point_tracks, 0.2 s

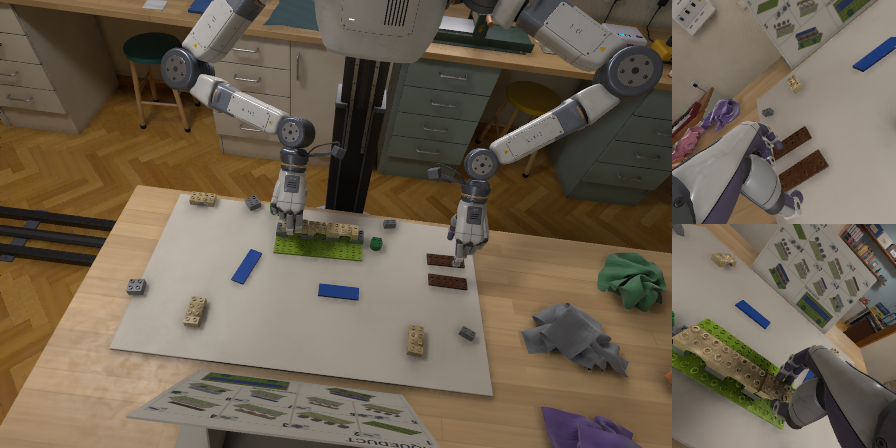R -101 -4 1007, -10 63 77, -6 77 -64, 26, tips 15 27 124, 24 67 125, 6 67 125, -10 43 56, -20 38 54. L 288 65 997, -9 62 78, 6 -77 63, 44, tips 15 -6 121, 15 -85 120, 6 -43 75, -10 -40 66, -22 -39 59. Base. Camera 851, 9 -62 -78
0: (295.9, 187.9, 0.915)
1: (295.7, 214.6, 1.022)
2: (293.4, 228.5, 0.993)
3: (0.015, 0.027, 0.124)
4: (0.024, 0.067, 0.125)
5: (0.006, 0.067, 0.125)
6: (-0.010, 0.043, 0.056)
7: (-0.020, 0.038, 0.054)
10: (468.4, 218.5, 0.904)
11: (450.0, 238.9, 1.017)
12: (453.1, 259.9, 0.977)
13: (0.015, -0.006, 0.121)
14: (0.015, -0.085, 0.120)
15: (0.006, -0.043, 0.075)
16: (-0.010, -0.040, 0.066)
17: (-0.022, -0.039, 0.059)
base: (0.000, 0.000, 0.000)

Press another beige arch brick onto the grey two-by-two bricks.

0: (295.3, 188.7, 0.917)
1: (294.8, 217.3, 1.020)
2: (293.3, 226.7, 1.000)
3: (0.018, 0.055, 0.114)
4: (0.022, 0.051, 0.120)
5: (0.005, 0.054, 0.120)
6: (-0.010, 0.043, 0.055)
7: (-0.019, 0.038, 0.054)
10: (466.4, 222.1, 0.914)
11: (448.8, 244.1, 1.023)
12: (451.1, 260.5, 0.992)
13: (0.016, -0.016, 0.107)
14: (0.017, -0.075, 0.108)
17: (-0.021, -0.039, 0.059)
